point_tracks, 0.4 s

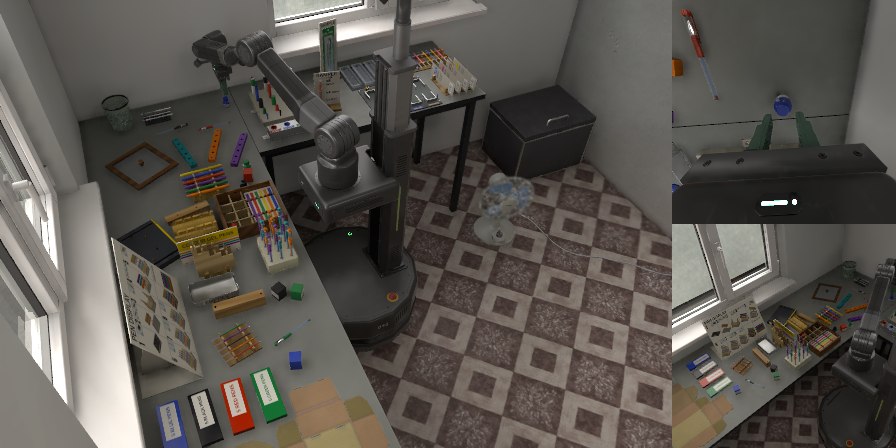R -475 -570 2544, 2 69 72, -37 -66 65, 33. Base. Camera 1514, -2 -69 -72
0: (218.5, 63.8, 2.458)
1: (224.8, 92.0, 2.527)
2: (221.6, 85.5, 2.561)
base: (0.000, 0.000, 0.000)

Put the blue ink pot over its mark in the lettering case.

0: (218.7, 64.6, 2.459)
1: (224.9, 92.7, 2.529)
2: (221.7, 86.2, 2.563)
